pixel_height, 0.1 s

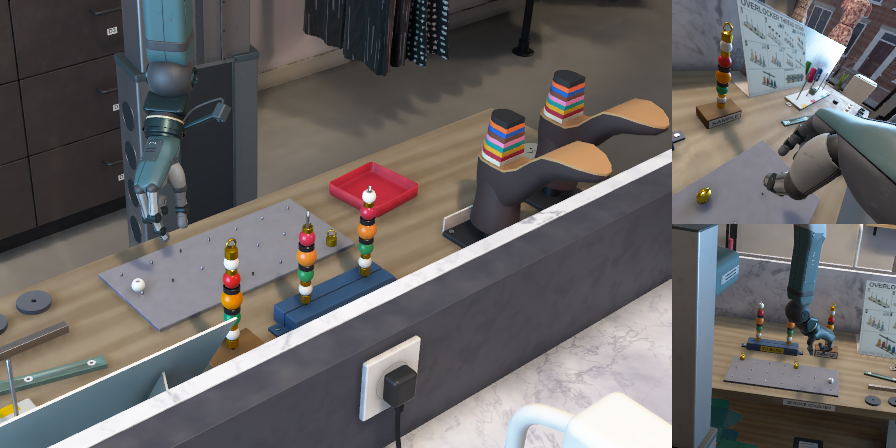R -214 943 1445, 27 94 -19, -49 -4 -87, 17, tips 15 24 124, 15 70 125, 6 43 74. Base. Camera 1048, 2 54 84, 100 -4 0

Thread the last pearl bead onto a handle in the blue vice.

R143241077497520491501t500500500i500499500m500500500 B500500500
